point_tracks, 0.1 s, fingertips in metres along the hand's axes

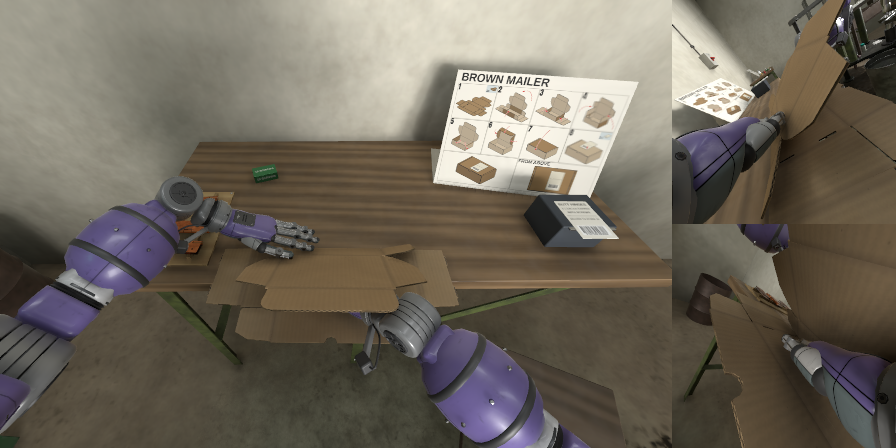R -4 176 576, -18 49 85, -64 -71 28, 30, tips 55 104 74, 27 144 97, 4 154 101, -18 144 97. L -145 75 596, 18 65 74, -98 18 8, 29, tips 53 -104 74, 26 -142 99, 4 -153 102, -18 -145 98. Base. Head 0 48. Camera 1307, 0 -67 -74
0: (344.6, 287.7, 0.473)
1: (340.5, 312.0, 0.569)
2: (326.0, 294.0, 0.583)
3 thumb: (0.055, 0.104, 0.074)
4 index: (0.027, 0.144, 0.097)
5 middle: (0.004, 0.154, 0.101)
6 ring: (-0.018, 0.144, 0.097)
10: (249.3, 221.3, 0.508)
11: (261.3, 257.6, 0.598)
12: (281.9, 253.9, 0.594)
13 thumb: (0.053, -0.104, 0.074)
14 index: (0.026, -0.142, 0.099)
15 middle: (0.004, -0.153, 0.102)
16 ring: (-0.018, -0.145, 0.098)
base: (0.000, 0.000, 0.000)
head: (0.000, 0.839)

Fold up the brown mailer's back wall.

0: (343.9, 289.1, 0.482)
1: (340.0, 313.0, 0.576)
2: (329.8, 300.8, 0.587)
4 index: (0.027, 0.142, 0.098)
5 middle: (0.005, 0.138, 0.116)
6 ring: (-0.017, 0.142, 0.098)
10: (249.7, 217.6, 0.510)
11: (260.4, 253.9, 0.602)
12: (282.5, 250.3, 0.597)
13 thumb: (0.060, -0.101, 0.077)
14 index: (0.027, -0.144, 0.096)
head: (0.000, 0.837)
